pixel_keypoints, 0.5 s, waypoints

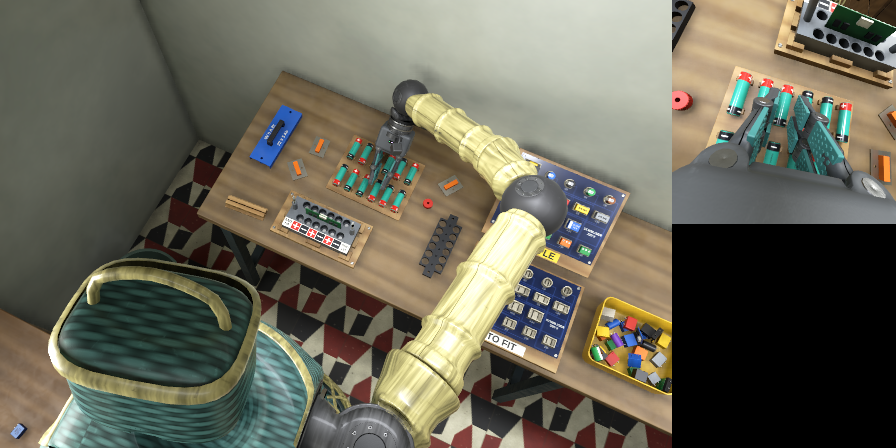R 116 -121 1555, -27 79 55, -90 -42 15, 21. Base. Camera 2269, 1 -35 -94

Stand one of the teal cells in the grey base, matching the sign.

R557375511549438511535429511 B500500500
